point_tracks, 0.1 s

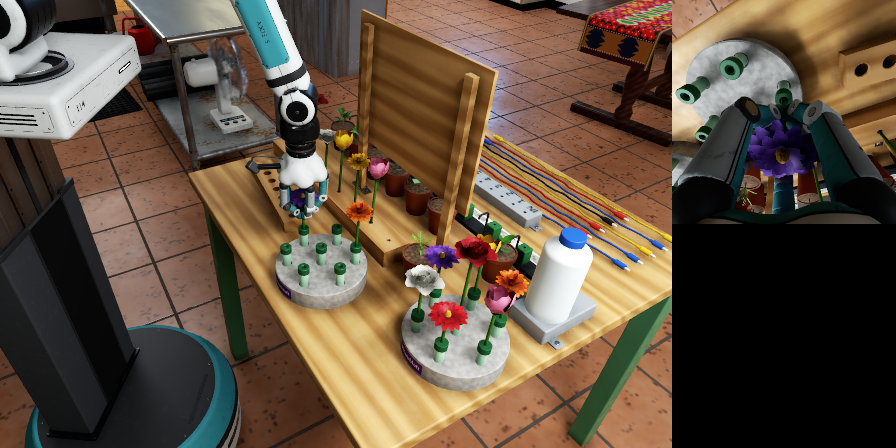R -70 -27 1085, -1 78 62, 75 -41 52, 0, tips 0 -10 144, 8 -4 145, 5 6 145, -5 6 145, -7 -4 145. Base. Camera 1578, 1 -79 -61
0: (300.5, 162.8, 1.010)
1: (298.8, 212.4, 1.079)
2: (306.2, 208.7, 1.090)
3: (0.000, -0.010, 0.144)
4: (0.008, -0.004, 0.145)
5: (0.005, 0.006, 0.145)
6: (-0.005, 0.006, 0.145)
7: (-0.007, -0.004, 0.145)
base: (0.000, 0.000, 0.000)

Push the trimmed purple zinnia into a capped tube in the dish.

0: (300.3, 163.5, 1.011)
1: (298.3, 213.2, 1.080)
2: (306.2, 209.2, 1.091)
3: (0.000, -0.011, 0.144)
4: (0.009, -0.004, 0.145)
5: (0.005, 0.007, 0.145)
6: (-0.005, 0.007, 0.145)
7: (-0.008, -0.004, 0.145)
